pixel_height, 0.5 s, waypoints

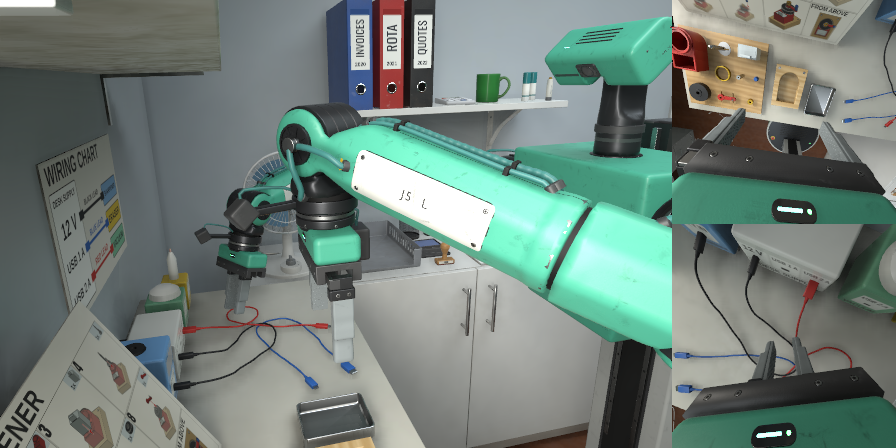R -225 443 882, -19 96 -21, -72 1 70, 25. L -15 266 480, 0 100 0, -23 0 97, 110. Base. Camera 523, -1 29 96, 100 3 0

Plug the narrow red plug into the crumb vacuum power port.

R260303079513421495500 L329321257500500500500 B500500500
